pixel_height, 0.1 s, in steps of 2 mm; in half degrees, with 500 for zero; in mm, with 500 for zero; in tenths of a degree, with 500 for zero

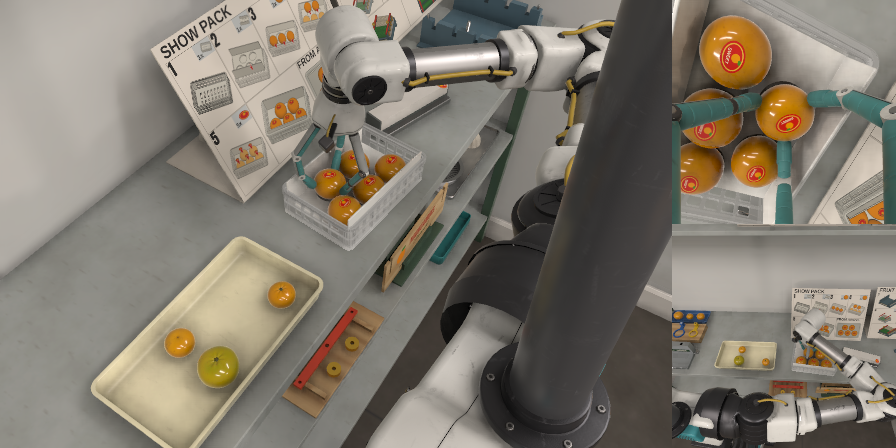R -1 744 737, -8 99 7, -72 -10 69, 49, tips 0 -30 199, 28 15 200, -27 16 199. Base. Camera 1628, 1 76 65, 100 -1 0

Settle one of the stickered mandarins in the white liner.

R330178443500498500485t500513497i482490495m518489495 B500500500
